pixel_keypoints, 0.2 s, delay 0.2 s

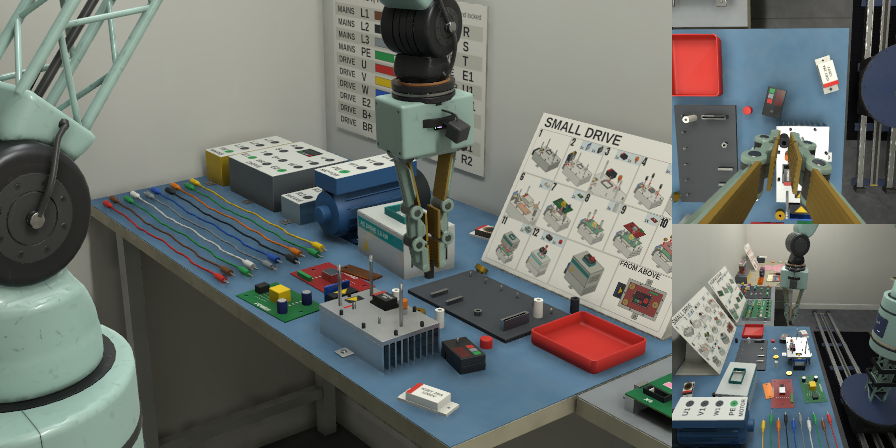R 137 42 1524, 6 94 35, -89 21 -40, 13. Base. Camera 734, -3 -94 -34

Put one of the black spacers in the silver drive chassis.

R562432501571543500555549501 B500500500
